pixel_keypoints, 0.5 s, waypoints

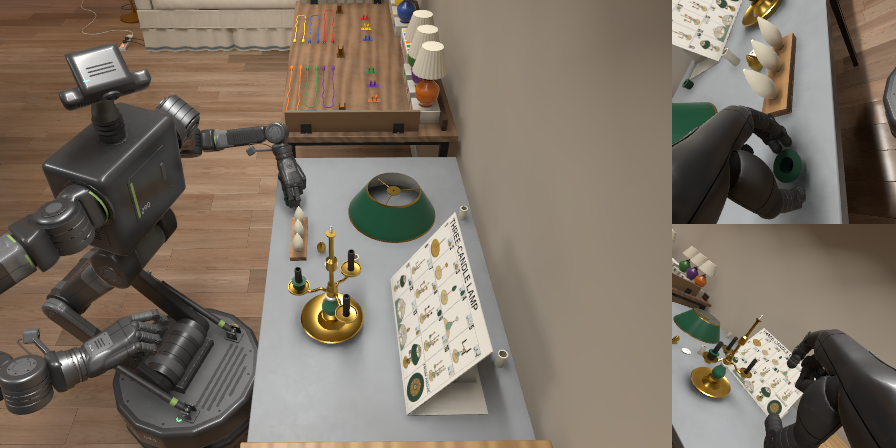R -340 221 1011, 51 29 81, 60 -79 -10, 37, tips 15 11 113, 15 83 114, 6 44 74, -10 40 66, -21 39 59. L -156 -86 1801, 0 73 69, -46 -61 65, 48, tips 15 -15 124, 23 -78 126, 6 -78 125, -10 -40 66, -22 -39 60. Base. Camera 1197, 0 -73 -69

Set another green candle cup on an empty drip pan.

R265661500313689500328658500t500500500m500500500r500500500l501500500 L451419502450455500456469504t500494500i500505500m500505500r500500500l500500500 B500500500
